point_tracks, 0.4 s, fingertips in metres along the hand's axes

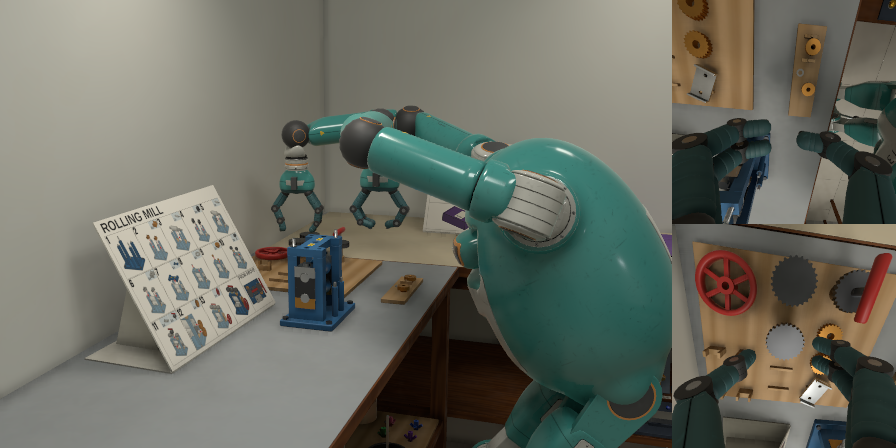R -98 5 2066, 1 98 22, 99 2 -15, 62, tips 0 -40 145, 12 39 146, -12 39 146. L 99 9 1828, 1 98 21, 96 5 -28, 24, tips 0 21 130, 12 -20 131, -12 -20 131. Base. Camera 1369, -1 -98 -22
0: (296.0, 178.6, 2.040)
1: (281.5, 224.4, 2.072)
2: (312.7, 225.1, 2.060)
3 thumb: (0.000, -0.040, 0.145)
4 index: (0.012, 0.039, 0.146)
5 middle: (-0.012, 0.039, 0.146)
10: (378.9, 174.8, 1.803)
11: (388.1, 227.6, 1.821)
12: (369.3, 226.5, 1.834)
13 thumb: (0.000, 0.021, 0.130)
14 index: (0.012, -0.020, 0.131)
15 middle: (-0.012, -0.020, 0.131)
base: (0.000, 0.000, 0.000)

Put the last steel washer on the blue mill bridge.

0: (296.0, 178.8, 2.041)
1: (281.4, 224.5, 2.072)
2: (312.8, 225.3, 2.060)
10: (396.7, 202.7, 1.860)
11: (405.6, 253.4, 1.881)
12: (387.0, 252.6, 1.890)
14 index: (0.012, -0.021, 0.131)
